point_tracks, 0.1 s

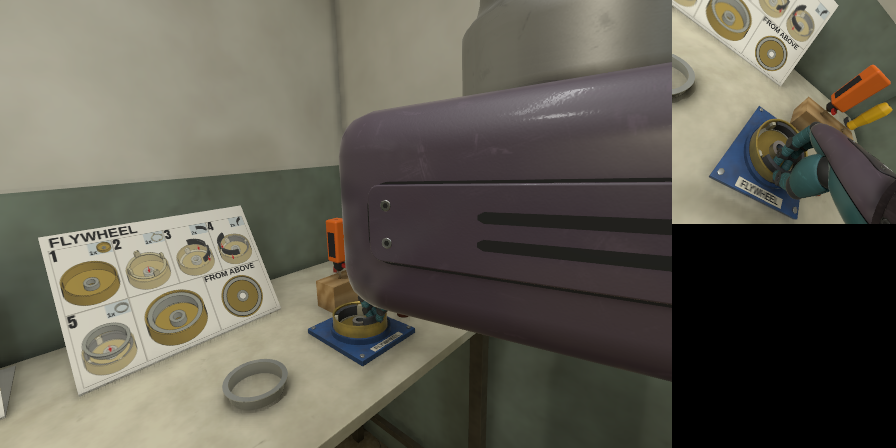R 80 181 655, 5 97 22, -62 -14 77, 3, tips 15 37 124, 24 55 126, 7 55 126, -10 43 56, -22 41 51. Base. Camera 374, -7 -98 -20
0: (373.2, 256.1, 0.628)
1: (378.8, 314.7, 0.646)
2: (370.7, 310.6, 0.664)
3: (0.015, 0.037, 0.124)
4: (0.024, 0.055, 0.126)
5: (0.007, 0.055, 0.126)
6: (-0.010, 0.043, 0.056)
7: (-0.022, 0.041, 0.051)
base: (0.000, 0.000, 0.000)

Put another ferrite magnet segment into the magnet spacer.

0: (373.1, 256.9, 0.628)
1: (378.2, 315.1, 0.648)
2: (371.1, 311.6, 0.663)
3: (0.016, 0.049, 0.120)
4: (0.023, 0.049, 0.124)
5: (0.006, 0.048, 0.122)
6: (-0.010, 0.042, 0.057)
7: (-0.021, 0.041, 0.052)
